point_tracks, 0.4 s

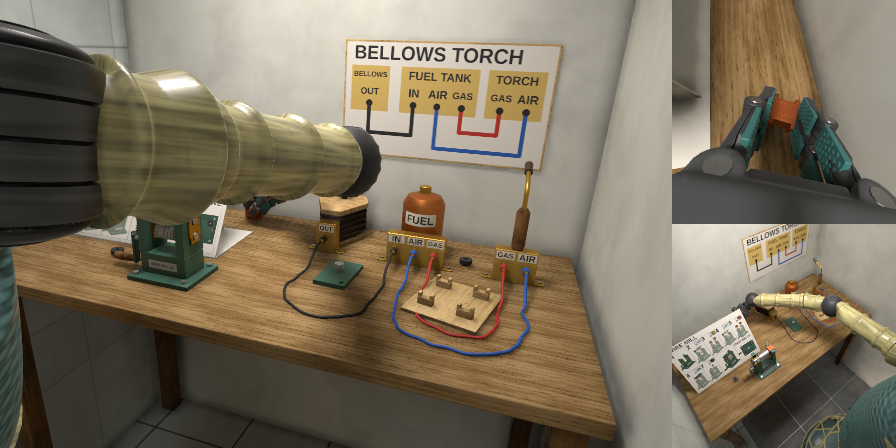R -226 -51 1386, -57 49 66, 64 -24 73, 31. Base. Camera 474, 3 -94 -34
0: (276.3, 182.4, 1.306)
1: (248.9, 207.1, 1.368)
2: (262.4, 203.3, 1.405)
base: (0.000, 0.000, 0.000)

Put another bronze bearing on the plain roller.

0: (275.5, 150.8, 1.276)
1: (249.1, 177.2, 1.342)
2: (260.7, 174.6, 1.372)
